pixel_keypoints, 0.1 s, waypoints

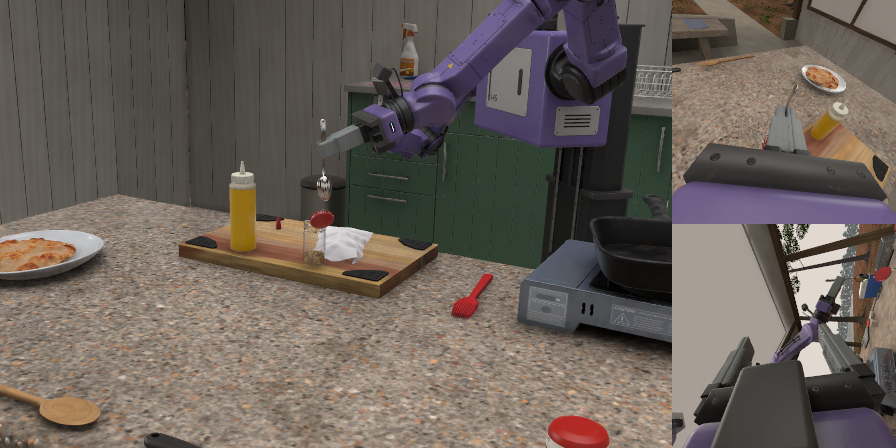R 88 -260 1650, -22 -22 -95, -14 97 -19, 94. L -16 -129 1298, -89 43 -17, -31 -28 91, 2. Camera 470, 2 -96 -27

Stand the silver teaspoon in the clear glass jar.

R548349500542284500536357500 L543375524481410521484415526
